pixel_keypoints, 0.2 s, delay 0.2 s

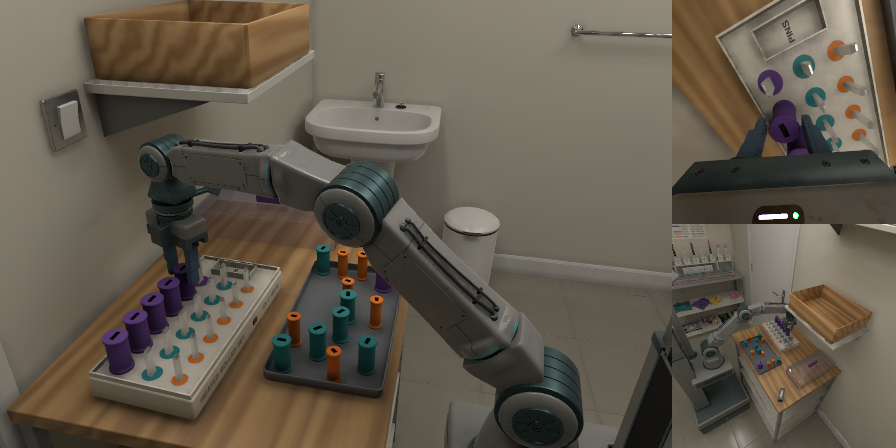R -285 89 968, -1 89 46, 81 28 -51, 46. Base. Camera 1450, 1 -89 -46

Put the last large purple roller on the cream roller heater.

R348445470345527473369543472
